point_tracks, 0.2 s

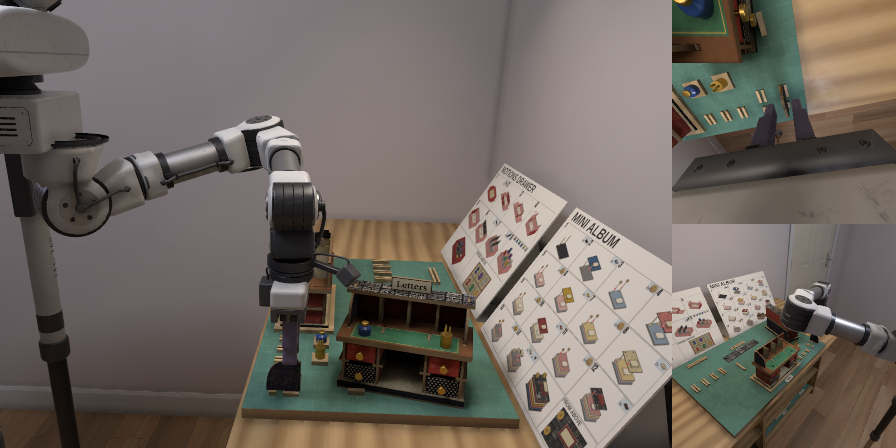R -67 189 786, -3 96 28, -2 28 -96, 23. Base. Camera 506, 3 -96 -29
0: (290.7, 274.9, 0.752)
1: (291.4, 342.3, 0.806)
2: (288.5, 357.0, 0.765)
base: (0.000, 0.000, 0.000)

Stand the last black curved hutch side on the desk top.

0: (290.0, 287.0, 0.757)
1: (290.8, 353.1, 0.812)
2: (287.8, 368.2, 0.771)
